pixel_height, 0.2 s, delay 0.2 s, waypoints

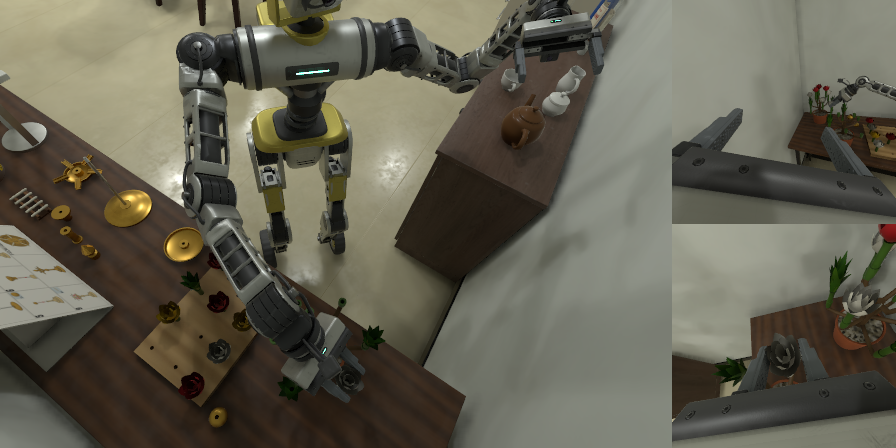R 74 624 42, 61 69 -40, -55 0 -84, 40. L 447 359 552, -16 10 -98, -91 36 18, 110. Base. Camera 918, 7 87 49, 100 -8 0

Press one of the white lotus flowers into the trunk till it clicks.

R349380292500502500496 L558069560 B500500500
